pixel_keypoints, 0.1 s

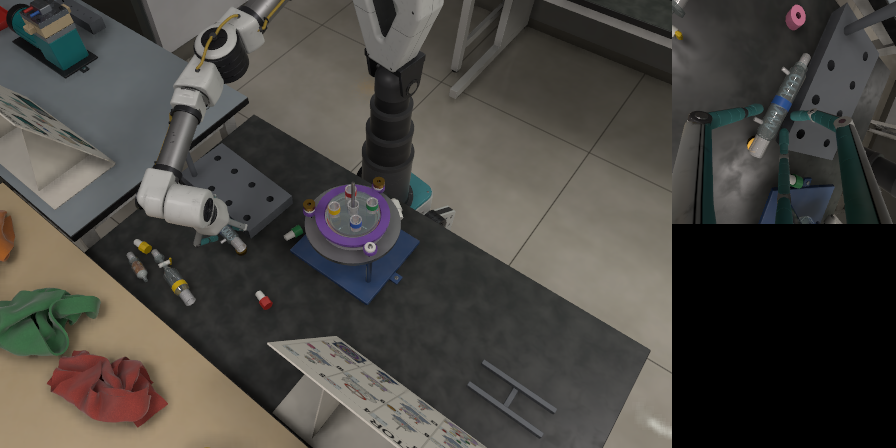R -268 3 1318, 4 13 99, 69 -72 6, 40, tips 0 -43 199, 16 9 200, -15 9 199. Base. Camera 1130, -2 -57 -82

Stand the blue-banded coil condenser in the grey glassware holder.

R380491514386512513400490513t500500500i500500500m500500500 B500500500
